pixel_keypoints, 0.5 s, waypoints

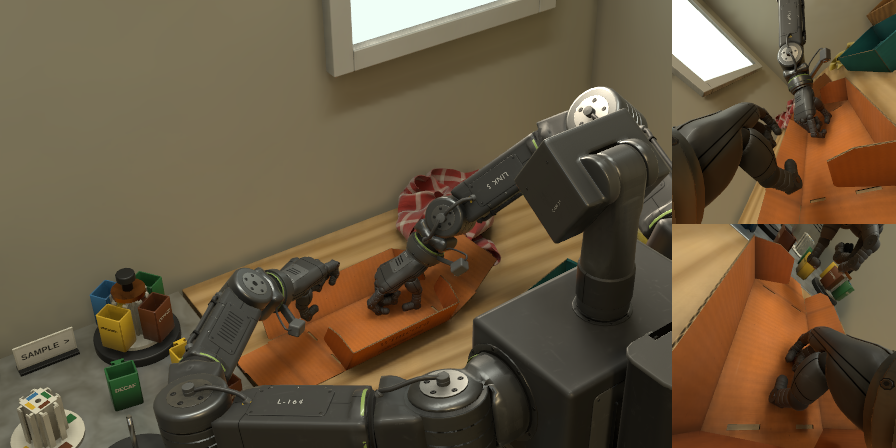R 101 152 1866, 4 82 57, -98 15 -13, 11, tips 13 23 87, 15 57 88, 5 36 61, -8 34 54, -18 33 49. L -17 117 1763, 32 47 82, -53 81 -26, 24, tips 13 -14 90, 13 -65 91, 5 -37 63, -9 -34 56, -18 -33 50. Base. Camera 1186, -5 -82 -57

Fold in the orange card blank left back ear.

R559557504571639504550644504t500496503i499502503m500500500r500500500l500500499 L418534542430590545442559545t500500500i500500500m500500499r501500500l500500500 B500500500
